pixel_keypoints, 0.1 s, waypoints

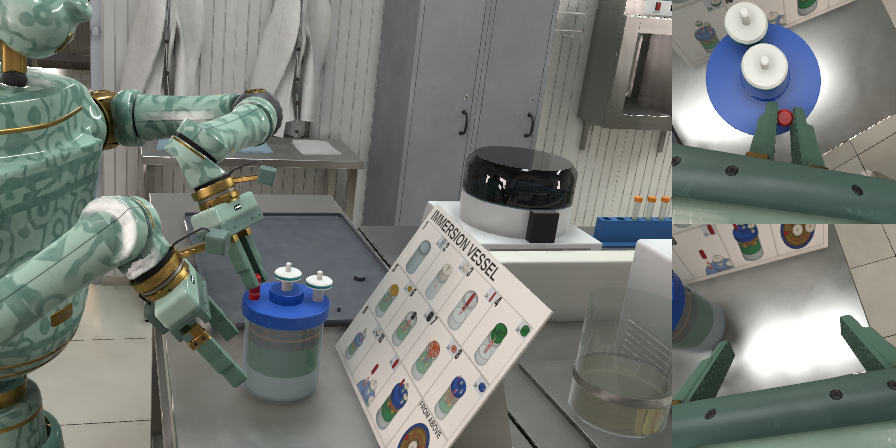R -131 159 1012, 56 73 38, 20 33 -92, 110. L -121 80 1203, 40 91 8, -42 26 -87, 15. Base. Camera 1522, 9 -95 -31

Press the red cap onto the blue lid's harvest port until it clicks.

R332588500391654500400727500 L385484505414598510421590499 B500500500
